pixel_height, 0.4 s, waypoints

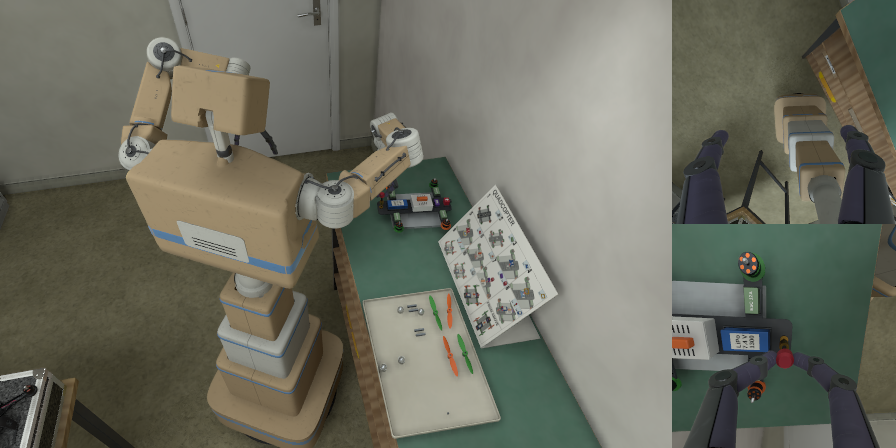R 155 1185 1183, 0 100 0, -100 0 -7, 15, tips 0 -15 146, 0 16 146. L -295 1013 1251, 0 100 0, 94 0 -33, 126, tips 0 75 146, 0 -74 147. Base. Camera 1293, -1 75 66, 100 1 0

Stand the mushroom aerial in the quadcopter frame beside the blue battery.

R381194100500498501486t500512495i500482493 L255146279500500500500 B500500500
